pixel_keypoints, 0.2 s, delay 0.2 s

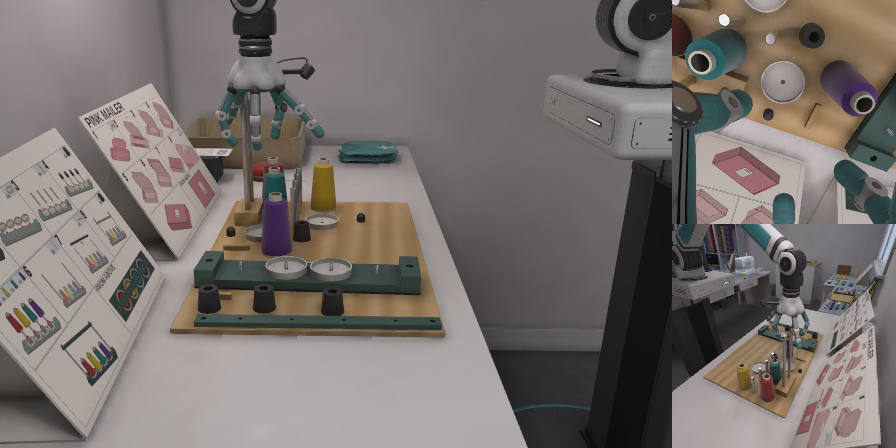R -145 -164 1182, -1 94 34, -55 28 -79, 80, tips 0 -48 147, 113 -37 129, 28 39 147, -28 39 146, -112 -36 131. Base. Camera 471, 1 -94 -35

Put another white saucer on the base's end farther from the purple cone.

R422352529441434529406453527t500500500i500500500m500500500r500500500l498499498 B500500500
